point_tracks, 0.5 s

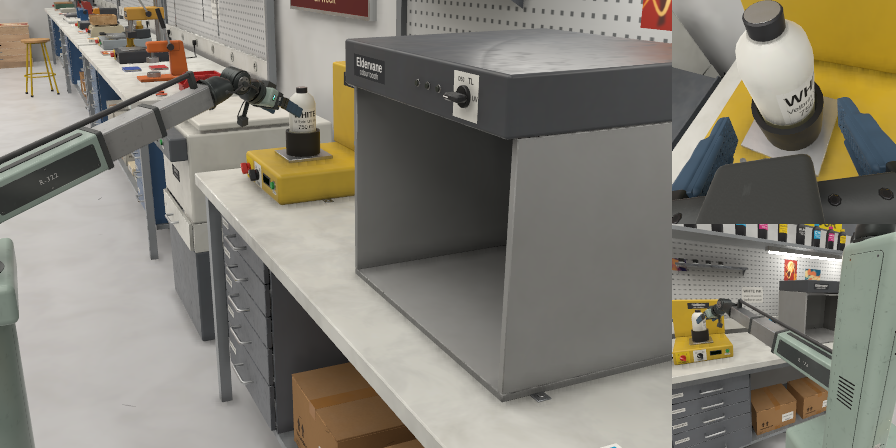R -149 -333 2283, 56 25 79, 77 19 -61, 93. Camera 662, -1 -95 -32
0: (257.6, 93.4, 2.188)
1: (269.8, 106.9, 2.317)
2: (298.3, 111.0, 2.248)

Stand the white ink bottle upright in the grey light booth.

0: (271.2, 95.0, 2.234)
1: (282.4, 108.4, 2.363)
2: (310.7, 112.4, 2.294)
